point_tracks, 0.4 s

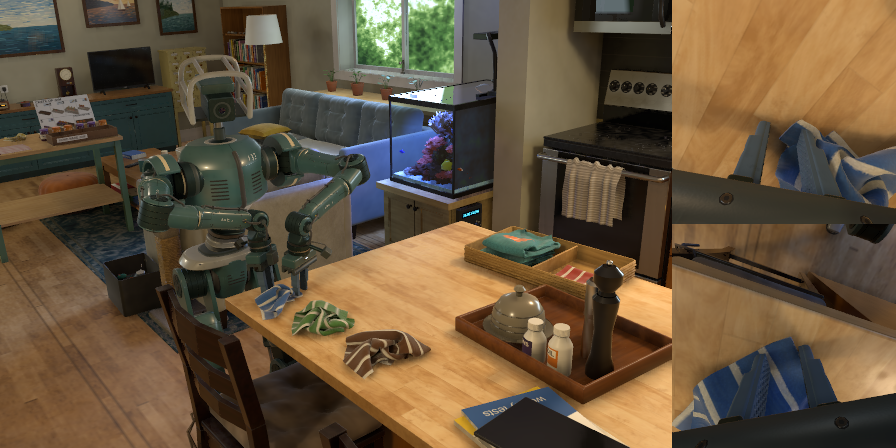R -203 189 1980, 14 96 26, 38 -29 88, 30. L -106 189 1957, 0 91 41, -54 35 -77, 28. Base. Camera 843, -5 -94 -33
0: (259.8, 248.5, 1.949)
1: (262.7, 290.0, 1.958)
2: (270.6, 283.6, 2.002)
10: (298.2, 250.9, 1.907)
11: (294.2, 290.9, 1.938)
12: (303.7, 284.0, 1.975)
base: (0.000, 0.000, 0.000)

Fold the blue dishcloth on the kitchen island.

0: (259.7, 249.8, 1.948)
1: (263.4, 290.6, 1.961)
2: (269.7, 285.5, 1.996)
10: (297.3, 252.1, 1.905)
11: (296.5, 290.1, 1.948)
12: (300.6, 287.0, 1.964)
